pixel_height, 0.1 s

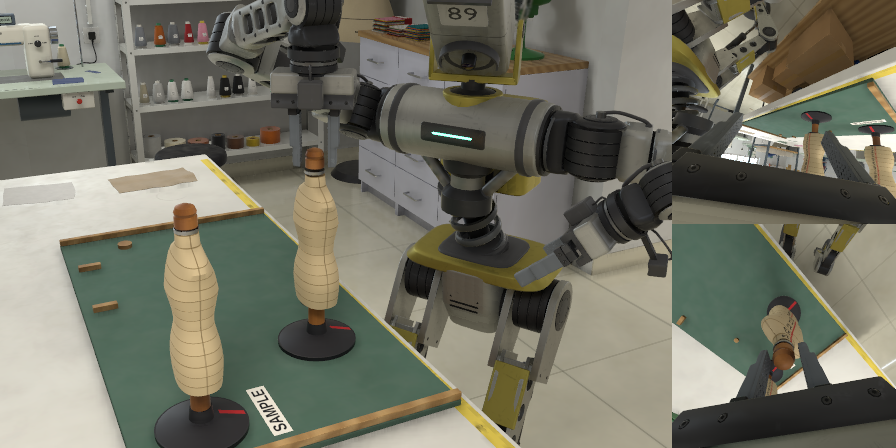R -29 308 1010, 0 100 0, 99 0 -11, 38. L 292 455 977, -62 67 41, -56 -1 -83, 105. Base. Camera 613, 0 38 93, 100 0 0

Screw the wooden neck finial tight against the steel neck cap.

R314156305500500500462 B500500500
